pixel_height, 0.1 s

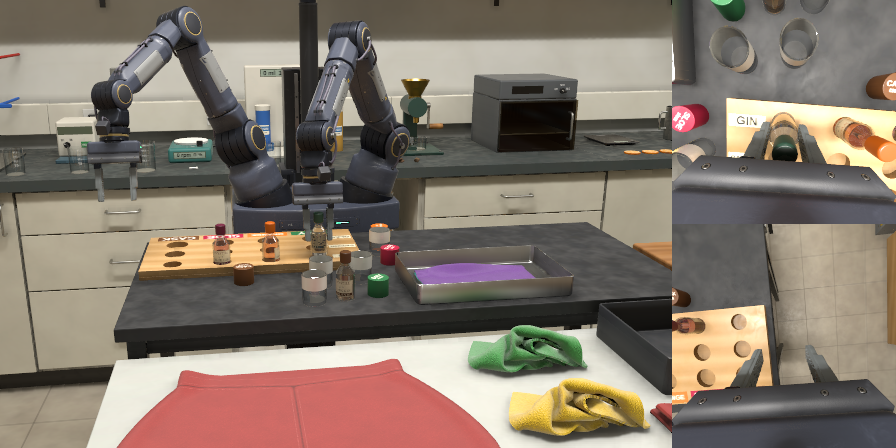R -492 380 1546, 4 97 -24, -99 0 -13, 59. L -42 475 1545, 2 98 -17, -99 0 -13, 38. Base. Camera 550, 0 28 96, 100 1 0

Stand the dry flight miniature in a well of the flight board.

R116195171 L318236072500500500496 B500500500
